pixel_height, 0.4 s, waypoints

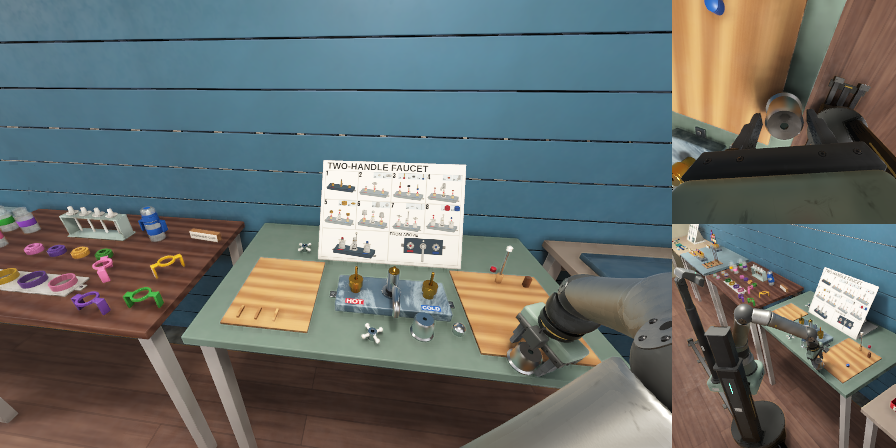R 435 550 379, 2 98 20, 23 19 -96, 64. Base. Camera 594, 0 49 87, 100 0 0

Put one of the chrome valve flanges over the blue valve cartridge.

R527354042500500500460 B500500500
